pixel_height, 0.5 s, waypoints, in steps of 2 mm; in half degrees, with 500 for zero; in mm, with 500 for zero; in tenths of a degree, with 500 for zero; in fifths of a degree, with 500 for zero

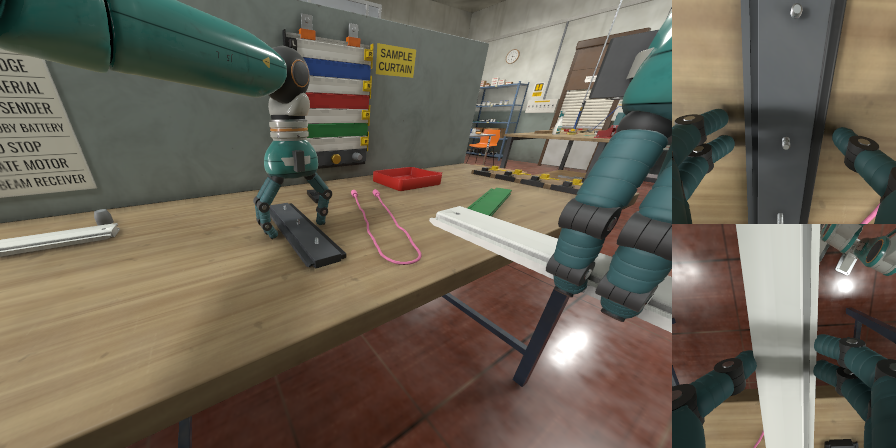R 185 91 132, 0 100 1, -88 0 -47, 42, tips 0 -29 145, 12 31 146, -12 31 146. L -73 179 410, 1 100 0, 88 -1 47, 81, tips 0 48 145, 12 -52 146, -12 -48 146. Base. Head 0 24. Camera 1055, 0 41 91, 100 0 0

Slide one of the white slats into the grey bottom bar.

R553286475500500500485t500525491i500478494m500477493 L292205455500503500490t500497500i500508501m500507500 B500500500 E499500
